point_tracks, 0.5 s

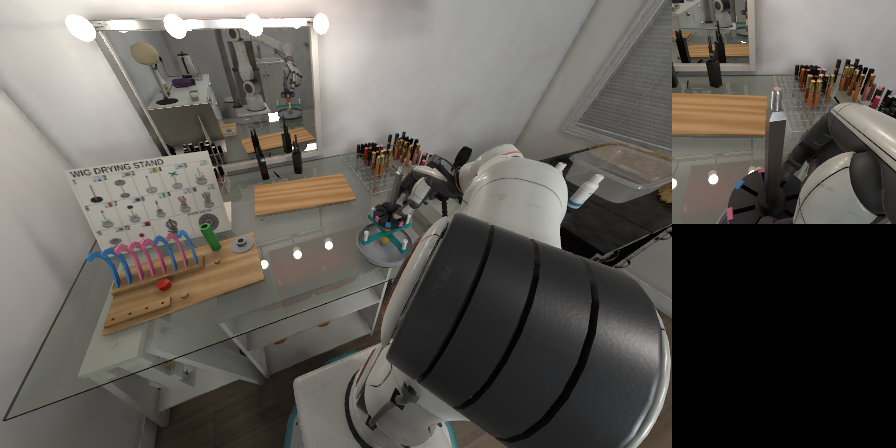R 186 -54 690, -49 58 65, 9 -71 70, 29, tips 22 31 177, 22 102 178, 9 61 103, -14 57 91, -31 57 82. Base. Camera 632, 0 -72 -69
0: (424.6, 177.6, 0.612)
1: (396.1, 210.6, 0.673)
2: (394.6, 200.3, 0.707)
3: (0.022, 0.031, 0.177)
4: (0.022, 0.102, 0.178)
5: (0.009, 0.061, 0.103)
6: (-0.014, 0.057, 0.091)
7: (-0.031, 0.057, 0.082)
base: (0.000, 0.000, 0.000)

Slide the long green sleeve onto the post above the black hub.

0: (449.4, 177.1, 0.562)
1: (416.2, 212.8, 0.623)
2: (413.5, 201.7, 0.657)
5: (0.009, 0.062, 0.106)
6: (-0.014, 0.057, 0.094)
7: (-0.031, 0.056, 0.084)
